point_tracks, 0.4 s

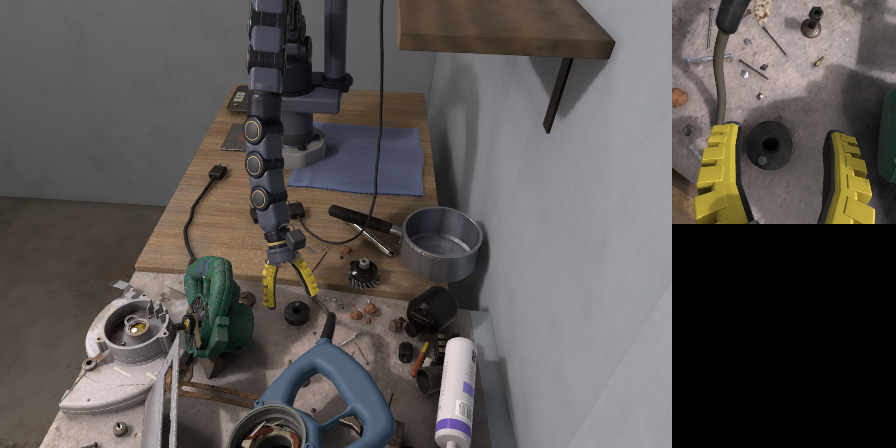R -78 123 885, 21 97 8, -93 22 -29, 55. Camera 710, 2 -77 -64
0: (275.0, 226.5, 0.875)
1: (310.4, 288.4, 0.896)
2: (269.2, 299.8, 0.874)

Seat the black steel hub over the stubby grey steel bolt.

0: (280.9, 238.3, 0.900)
1: (313.6, 299.2, 0.920)
2: (274.1, 309.1, 0.900)
